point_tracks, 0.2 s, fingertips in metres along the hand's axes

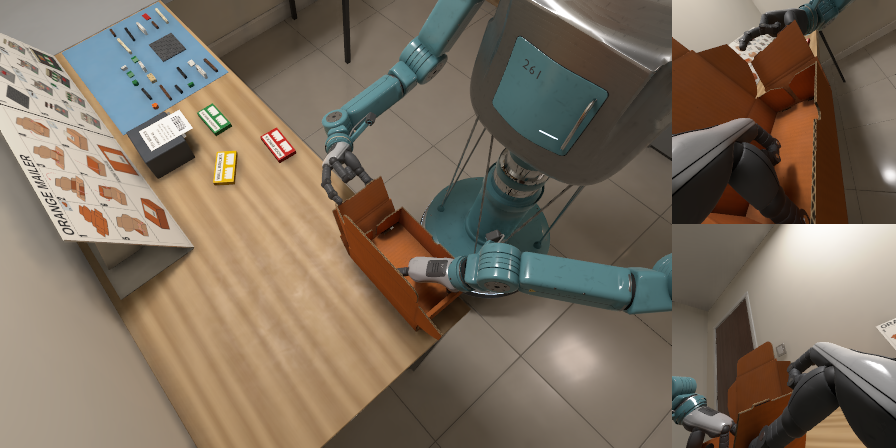R 47 -67 883, 52 81 -28, -65 16 -74, 71, tips 15 -12 123, 21 42 63, 4 106 125. L 183 126 909, 2 44 90, 97 21 -13, 76, tips 13 16 121, 21 -42 63, 5 -109 123. Base. Camera 892, -6 -44 -89
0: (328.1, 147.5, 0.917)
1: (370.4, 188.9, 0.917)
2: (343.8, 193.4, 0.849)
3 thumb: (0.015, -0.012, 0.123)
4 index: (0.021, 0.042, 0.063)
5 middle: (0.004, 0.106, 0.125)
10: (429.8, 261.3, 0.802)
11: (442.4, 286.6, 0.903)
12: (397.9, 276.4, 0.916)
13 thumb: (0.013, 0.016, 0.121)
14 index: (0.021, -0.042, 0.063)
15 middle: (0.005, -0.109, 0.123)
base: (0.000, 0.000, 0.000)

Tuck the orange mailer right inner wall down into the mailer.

0: (324.1, 153.8, 0.910)
1: (371.3, 190.0, 0.915)
2: (347.9, 197.8, 0.844)
5 middle: (0.004, 0.107, 0.126)
10: (429.8, 265.4, 0.818)
11: (440.1, 288.6, 0.920)
12: (402.9, 280.4, 0.932)
13 thumb: (0.014, 0.013, 0.122)
14 index: (0.021, -0.042, 0.064)
15 middle: (0.004, -0.107, 0.125)
